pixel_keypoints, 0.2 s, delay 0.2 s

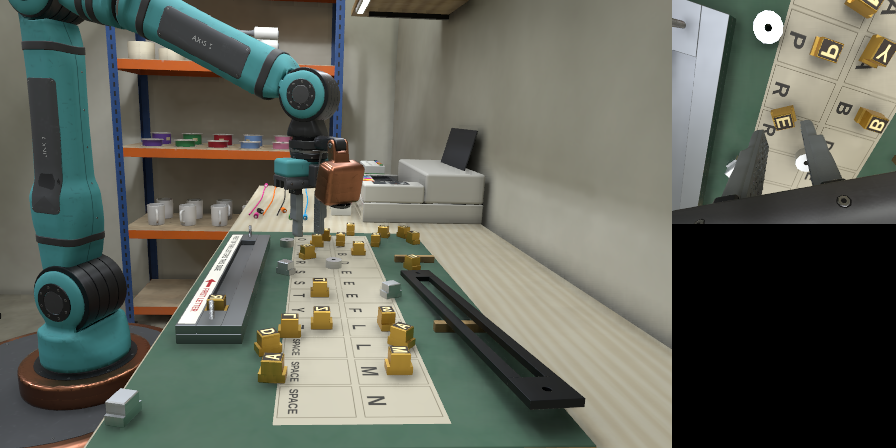R -48 7 855, -3 98 22, 83 -10 54, 32. Camera 263, 3 -97 -22

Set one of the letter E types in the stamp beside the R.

R473422506459528506484522506
